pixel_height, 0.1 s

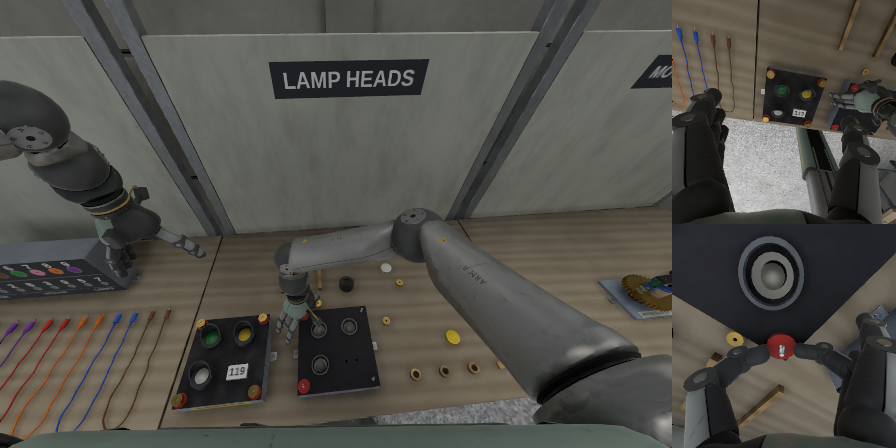R -105 738 286, 0 100 0, -68 0 -74, 23, tips 0 -23 129, 23 82 143, 0 17 131, -23 83 142. L -382 410 286, 0 100 -1, 98 0 18, 126, tips 0 76 145, 23 -74 147, 0 -74 147, -23 -74 147. Base. Camera 800, 0 73 69, 100 0 0

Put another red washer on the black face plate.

R302315061500500500502t500499500i500500500m500501500r500500500 L161257390 B500500500
